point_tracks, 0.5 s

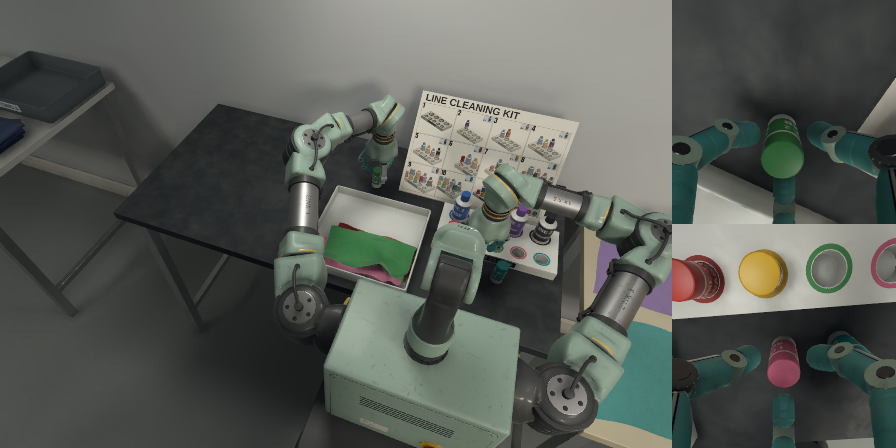R 359 62 1072, 3 59 81, 57 65 -50, 42, tips 0 -29 146, 25 14 147, -25 14 147. L 129 -159 1302, -1 53 84, 78 -53 34, 41, tips 0 29 146, 25 -15 146, -25 -14 146. Base. Camera 946, 0 -65 -76
0: (490.5, 219.0, 0.975)
1: (469.0, 239.4, 1.087)
2: (487.2, 256.1, 1.056)
3: (0.000, -0.029, 0.146)
4: (0.025, 0.014, 0.147)
5: (-0.025, 0.014, 0.147)
10: (381.2, 143.8, 1.201)
11: (384.8, 166.2, 1.312)
12: (369.8, 175.9, 1.292)
13: (0.000, 0.029, 0.146)
14: (0.025, -0.015, 0.146)
15: (-0.025, -0.014, 0.146)
base: (0.000, 0.000, 0.000)

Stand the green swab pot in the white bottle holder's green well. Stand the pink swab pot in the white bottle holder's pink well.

0: (490.0, 223.5, 0.970)
1: (467.7, 244.0, 1.081)
2: (487.6, 259.4, 1.053)
4: (0.025, 0.013, 0.146)
5: (-0.026, 0.014, 0.147)
10: (381.2, 143.8, 1.201)
11: (384.7, 166.2, 1.312)
12: (369.7, 175.9, 1.292)
14: (0.026, -0.015, 0.146)
